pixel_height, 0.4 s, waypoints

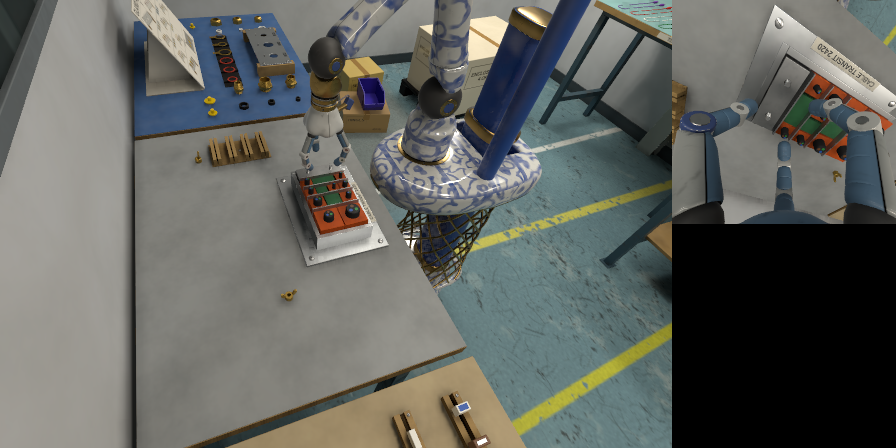R 3 584 704, -1 100 0, 33 1 -94, 65, tips 0 -42 146, 34 20 146, -34 20 146. Base. Camera 705, 5 77 64, 100 -7 0

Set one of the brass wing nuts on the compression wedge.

R319162121500499500498t500503500i498499500m502499500 B500500500
